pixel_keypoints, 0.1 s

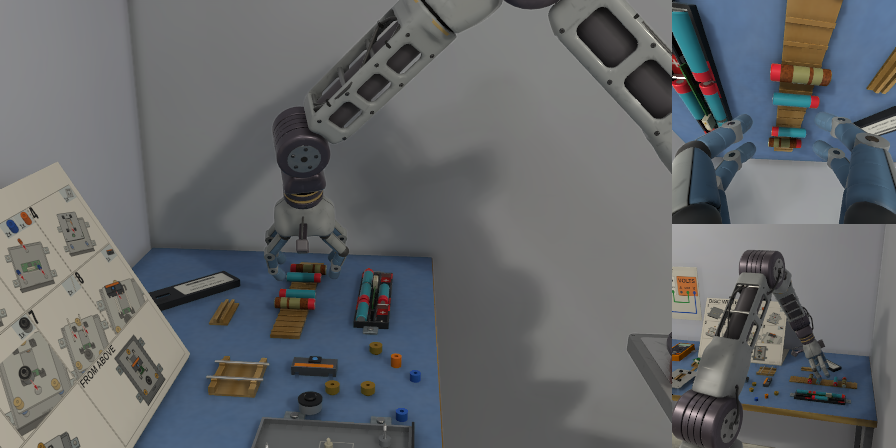R -48 66 1154, 1 72 70, -100 2 -1, 69, tips 18 -43 146, 18 43 147, -18 43 147, -18 -42 146. Base. Camera 492, 0 -95 -32

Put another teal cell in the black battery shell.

R459486496492563495436561502t500500500i500500500m500500500r500500500 B500500500
